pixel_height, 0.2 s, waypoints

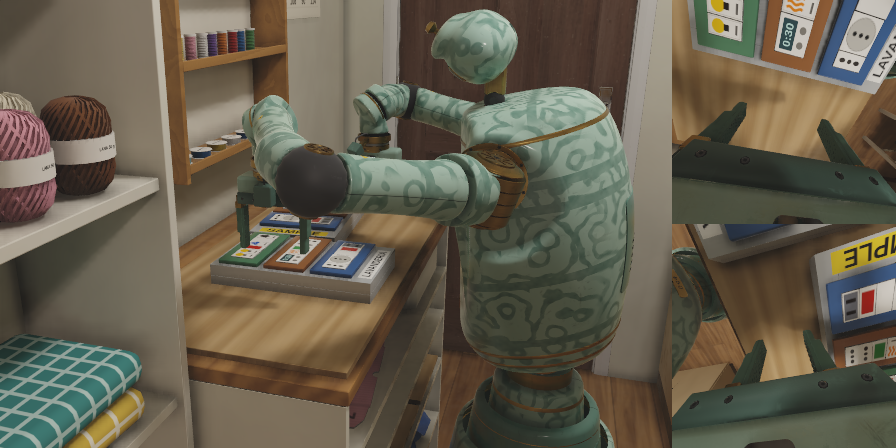R 81 426 1453, 1 100 -1, -96 1 29, 53. L -108 405 1138, 0 100 0, 95 0 -30, 100. Base. Camera 532, 0 31 95, 100 0 0

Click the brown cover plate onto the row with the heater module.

done
